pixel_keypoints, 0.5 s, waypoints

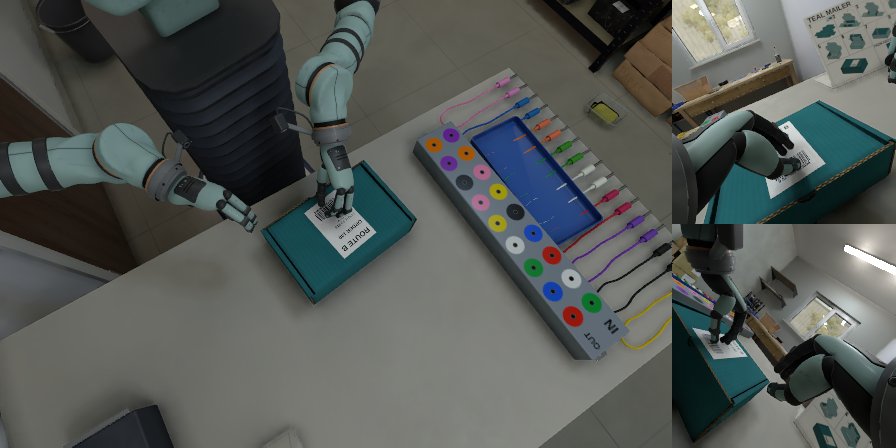R -147 -5 590, 52 53 67, 71 15 -68, 15, tips 13 26 104, 18 52 105, 4 53 106. L -17 -31 654, -27 65 71, -60 -69 40, 14, tips 13 -26 105, 18 -52 105, 3 -53 105. Base. Camera 697, 0 -34 -94

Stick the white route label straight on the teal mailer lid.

R349425499402491502415496496t500500500i500500500m500500500 L509382462483455467494473466t500500500i500500500m500500500 B500500500
